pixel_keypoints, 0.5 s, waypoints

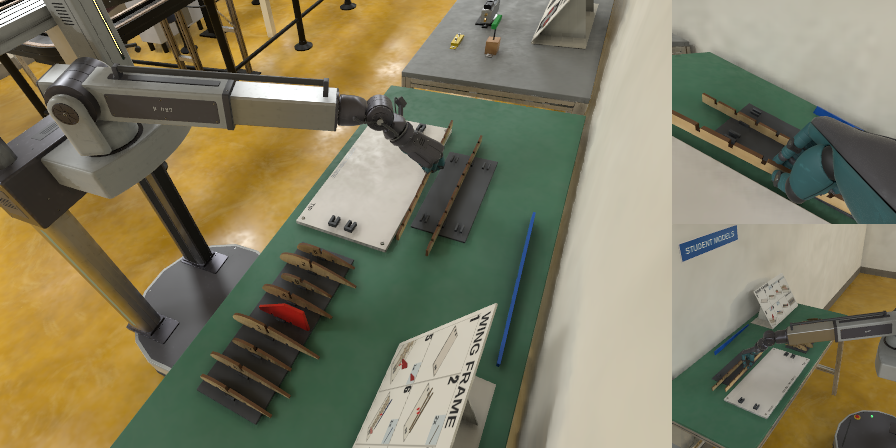R 257 -158 1121, 25 45 86, 87 28 -40, 1, tips 15 40 122, 24 56 121, 7 56 123, -8 28 66, -17 31 57. Base. Camera 794, -12 -67 -74

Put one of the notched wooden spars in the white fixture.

R550346526555390521560391524t501513495i499494498m499493497r500501497l500500501 B500500500
